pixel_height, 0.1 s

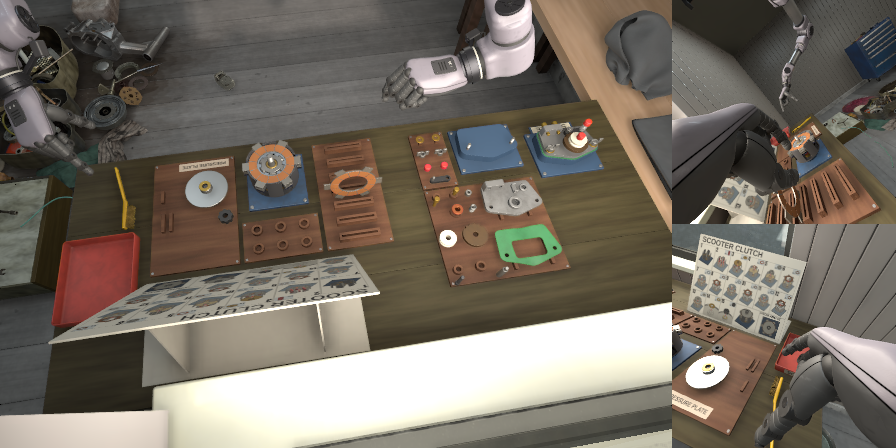R -503 649 467, 38 92 6, 15 0 -99, 72, tips 15 -13 123, 26 104 125, 5 44 75, -11 40 66, -27 38 59. L 119 618 557, -50 86 -8, 85 50 13, 16, tips 15 -25 124, 22 -68 126, 5 -44 75, -11 -40 67, -27 -38 60. Base. Camera 814, 0 91 42, 100 0 0

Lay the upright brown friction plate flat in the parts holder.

R085147165t500500500i500500500m500500500r500500500l500500500 L395100196500500500499t500499500i500500500m500500500r500500500l500500500 B498466499
